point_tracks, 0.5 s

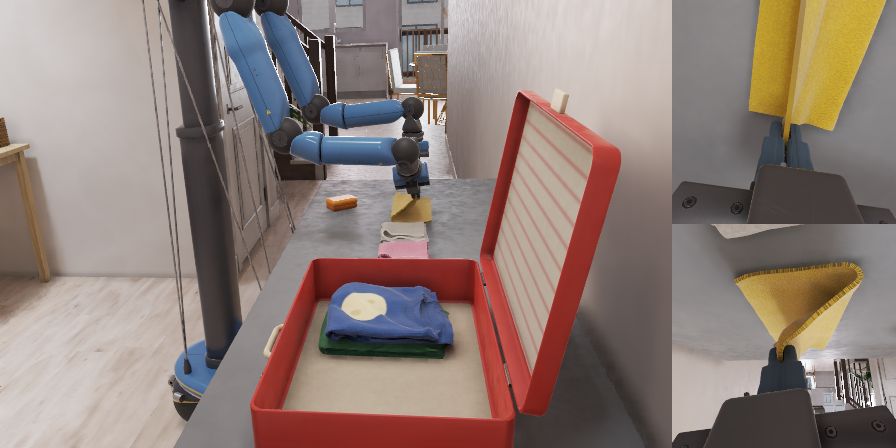R 229 -92 1743, 23 42 88, -97 13 20, 3. L 254 -147 1946, 8 94 32, -99 4 13, 7. Base. Camera 574, -4 -95 -32
0: (409.0, 170.8, 1.638)
1: (418.2, 190.7, 1.741)
2: (410.4, 191.8, 1.745)
10: (412.2, 140.6, 1.908)
11: (409.6, 177.6, 1.948)
12: (417.9, 177.2, 1.944)
base: (0.000, 0.000, 0.000)

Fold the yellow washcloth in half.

0: (421.7, 186.7, 1.645)
1: (428.9, 206.1, 1.748)
2: (421.9, 206.8, 1.752)
10: (422.1, 151.7, 1.911)
11: (417.2, 188.1, 1.952)
12: (423.5, 188.3, 1.950)
